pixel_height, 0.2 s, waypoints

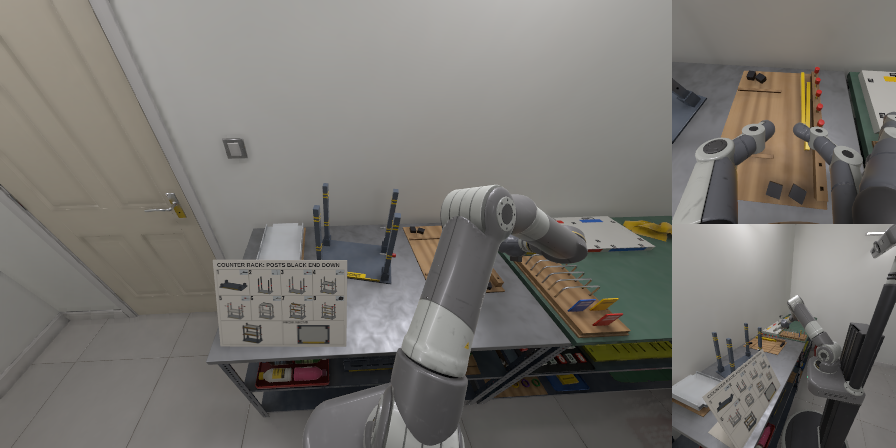R 574 613 648, -12 65 75, 99 6 11, 24, tips 0 -25 176, 30 125 157, 0 23 178, -30 125 157. Base. Camera 806, 0 64 77, 100 0 0

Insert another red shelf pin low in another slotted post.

R489244156503504497501t500500500i500500500m500500500r500500500
